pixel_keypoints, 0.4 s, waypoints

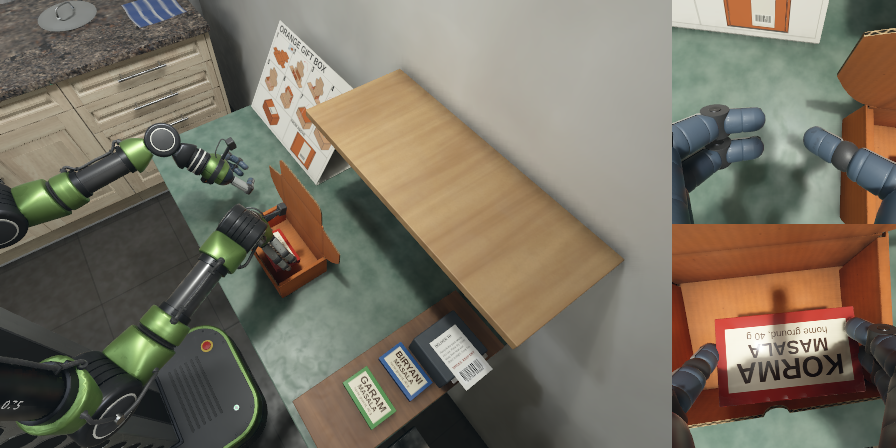R -144 54 953, 33 41 85, 54 66 -52, 99, tips 0 -58 146, 12 54 148, -12 63 147. L -231 -128 1017, 50 4 87, 61 70 -38, 26, tips 0 22 129, 12 -21 130, -12 -21 130. Base. Camera 925, 1 -53 -85

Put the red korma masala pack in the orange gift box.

R422515565435517553454559570t500515501i500495501m500479502 L378416499418437498407418501t500500499i500500500m500500500 B500500500
